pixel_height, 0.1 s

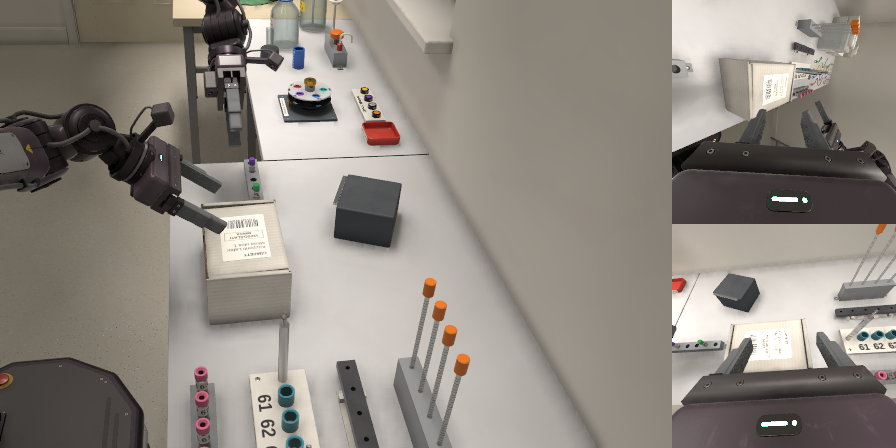R -140 574 786, 77 62 17, 21 0 -98, 92. L -132 560 979, 18 55 -82, 11 -84 -54, 50. Base. Camera 776, 4 60 79, 100 -7 0

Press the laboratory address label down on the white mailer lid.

done
